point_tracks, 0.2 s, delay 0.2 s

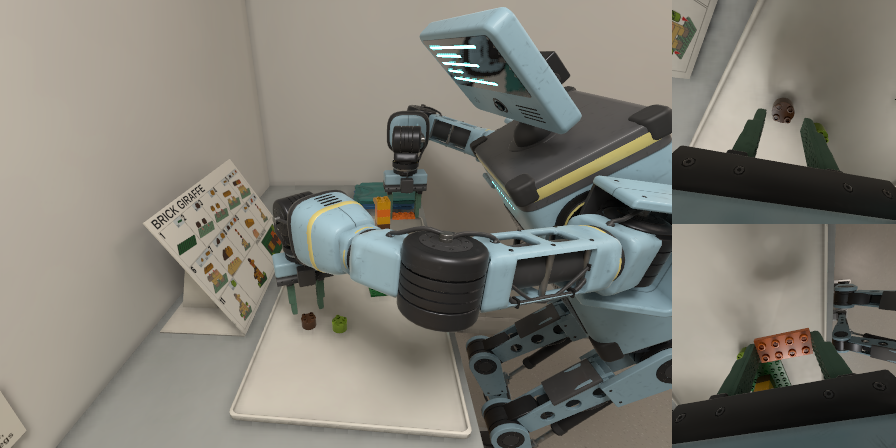R 190 -31 1006, 4 90 43, 100 -3 -4, 63. L -60 167 737, 5 89 45, 97 -16 21, 44. Base. Camera 531, -5 -90 -44
0: (404.2, 171.4, 0.954)
1: (387.5, 212.6, 1.007)
2: (416.9, 211.8, 1.004)
10: (300.9, 254.0, 0.684)
11: (321.2, 300.3, 0.744)
12: (291.1, 306.6, 0.730)
base: (0.000, 0.000, 0.000)

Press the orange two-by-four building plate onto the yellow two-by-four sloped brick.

0: (399.4, 131.5, 0.867)
1: (383.7, 179.1, 0.919)
2: (411.6, 177.7, 0.920)
10: (300.9, 254.1, 0.684)
11: (321.2, 300.4, 0.744)
12: (291.1, 306.7, 0.731)
